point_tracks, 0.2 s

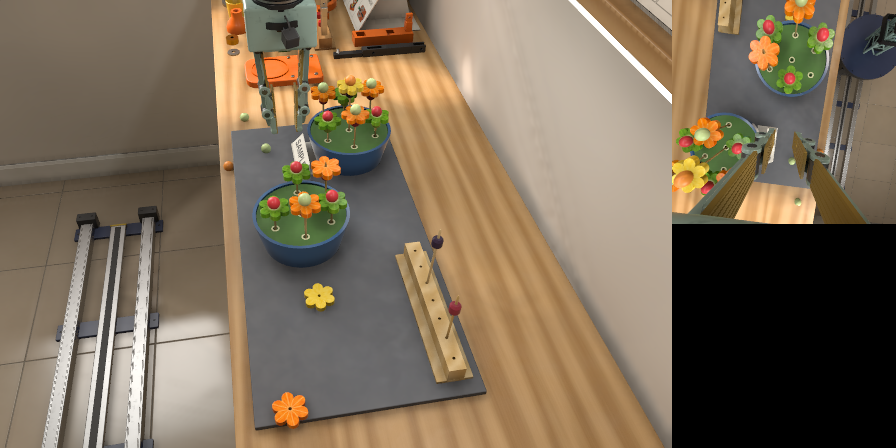R -98 -206 1160, -1 72 70, -99 11 -13, 35. Camera 1648, 1 -70 -71
0: (281.3, 61.1, 1.076)
1: (298.8, 115.7, 1.163)
2: (270.5, 118.3, 1.156)

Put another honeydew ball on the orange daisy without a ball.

0: (268.5, 61.9, 1.130)
1: (286.2, 113.5, 1.218)
2: (259.0, 116.0, 1.211)
